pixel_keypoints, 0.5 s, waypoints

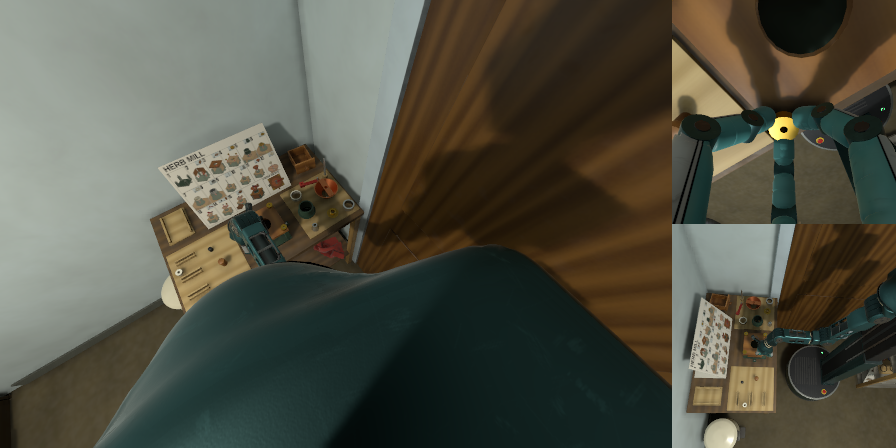R -309 73 852, 0 46 89, 85 46 -24, 18, tips 0 -17 151, 15 8 151, -15 9 151. Base. Camera 1702, 0 -45 -89

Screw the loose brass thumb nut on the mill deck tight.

R407507495416524495420529498t500516491i480488487m520489488 B500500500
